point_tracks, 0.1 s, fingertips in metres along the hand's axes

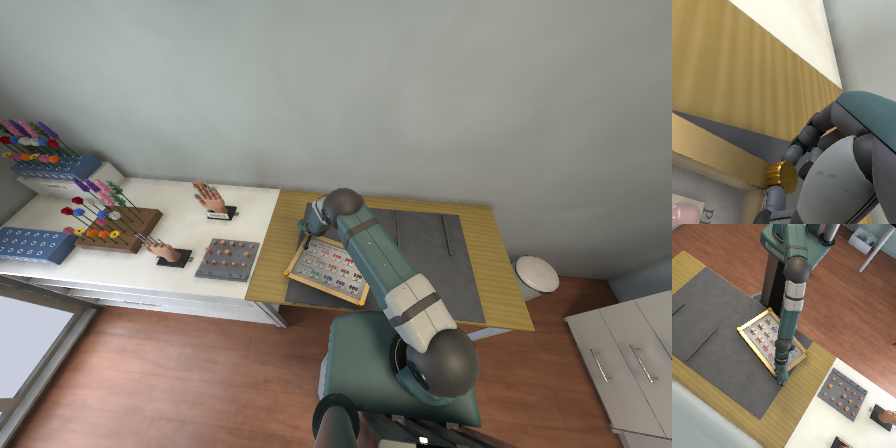R -131 45 1091, 16 41 90, -73 -56 39, 12, tips 17 27 107, 18 63 108, 6 43 74. Base. Camera 967, 0 -56 -83
0: (300.8, 221.8, 0.983)
1: (310.4, 234.0, 1.085)
2: (305.9, 230.3, 1.097)
3 thumb: (0.017, 0.027, 0.107)
4 index: (0.018, 0.063, 0.108)
5 middle: (0.006, 0.043, 0.074)
base: (0.000, 0.000, 0.000)

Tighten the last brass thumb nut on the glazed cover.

0: (301.8, 220.8, 0.985)
1: (309.5, 233.6, 1.086)
2: (306.9, 231.0, 1.095)
3 thumb: (0.018, 0.042, 0.101)
4 index: (0.020, 0.051, 0.101)
5 middle: (0.007, 0.043, 0.071)
